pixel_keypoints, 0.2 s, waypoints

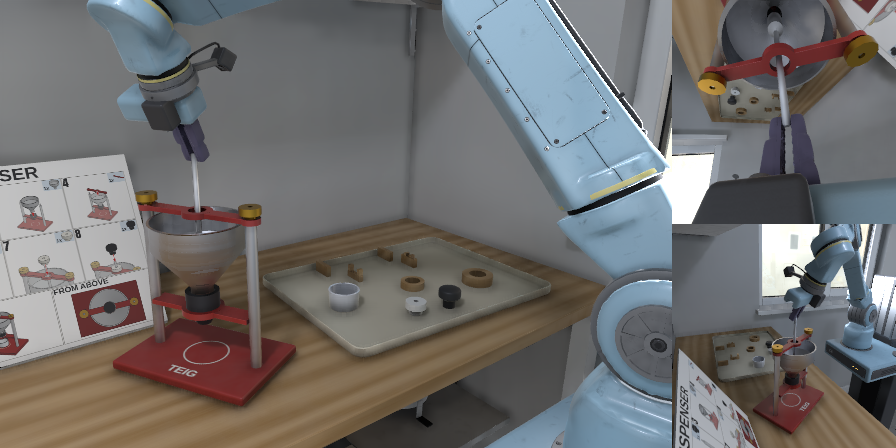R -182 -96 723, 17 73 66, -92 -12 37, 7. Base. Camera 441, 1 -95 -30

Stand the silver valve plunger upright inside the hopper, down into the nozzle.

R328281506369405507355403504 B500500500
